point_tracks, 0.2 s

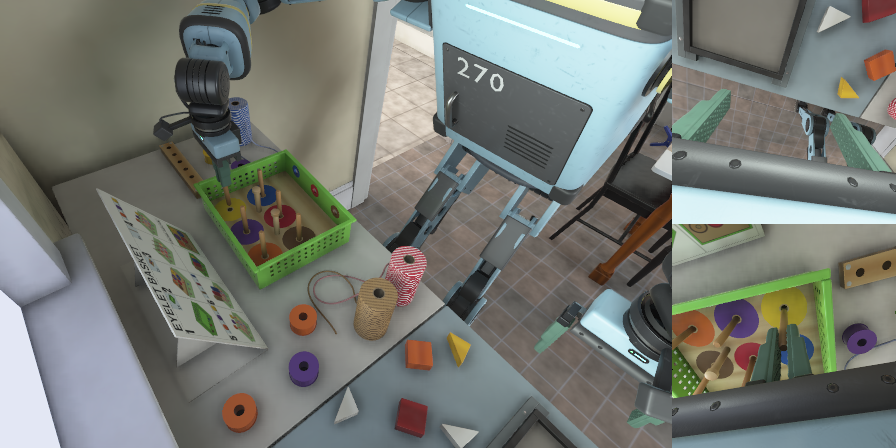R -231 -95 775, -6 67 74, -59 -62 51, 9. L 316 192 471, -6 66 75, -68 -58 46, 110. Base. Camera 1327, 6 -66 -75
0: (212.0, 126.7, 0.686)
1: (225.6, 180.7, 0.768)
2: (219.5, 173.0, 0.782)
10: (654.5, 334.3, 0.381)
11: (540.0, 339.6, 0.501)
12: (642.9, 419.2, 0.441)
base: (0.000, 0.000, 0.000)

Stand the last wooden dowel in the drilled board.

0: (213.6, 132.8, 0.696)
1: (225.7, 184.4, 0.780)
2: (221.5, 179.0, 0.790)
10: (654.7, 334.3, 0.381)
11: (540.1, 339.6, 0.501)
12: (643.1, 419.2, 0.441)
